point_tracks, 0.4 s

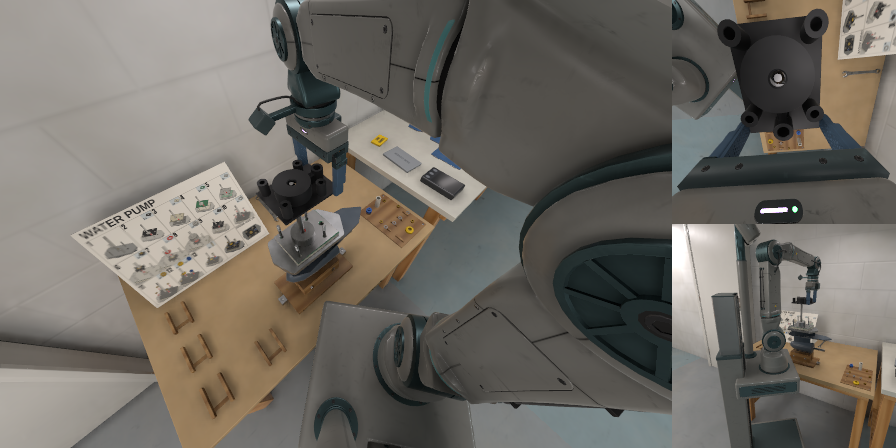R -33 -101 454, 0 57 82, -67 -60 42, 100. Base. Head 9 55. Camera 741, 0 -58 -82
0: (313.9, 116.2, 0.356)
1: (338.7, 189.3, 0.428)
2: (300.6, 159.1, 0.479)
base: (0.000, 0.000, 0.000)
head: (0.153, 0.958)

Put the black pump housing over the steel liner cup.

0: (315.6, 135.1, 0.383)
1: (337.2, 199.7, 0.458)
2: (303.6, 172.0, 0.505)
